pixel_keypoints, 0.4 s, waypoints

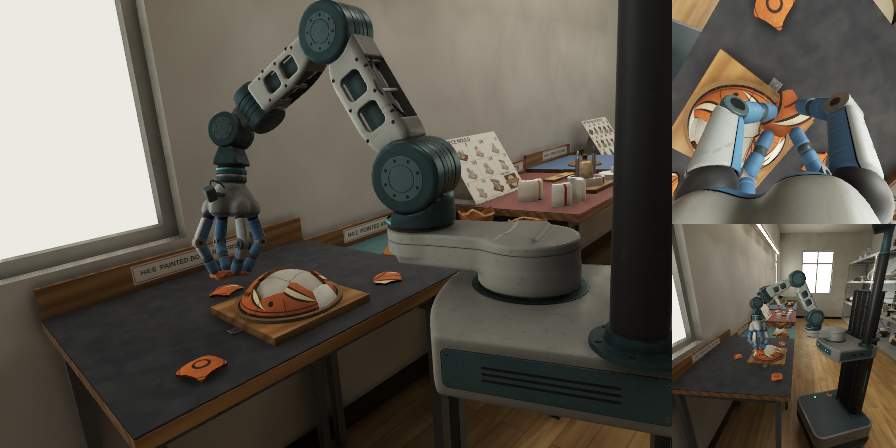R -207 80 899, -1 100 1, -58 -1 81, 30, tips 0 -25 156, 34 0 158, 0 24 156, -34 0 158. Base. Camera 371, -11 -97 -22

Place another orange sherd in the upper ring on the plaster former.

R434447564429531556432532548t500511495i475500489m500483492r525500489 B500500500
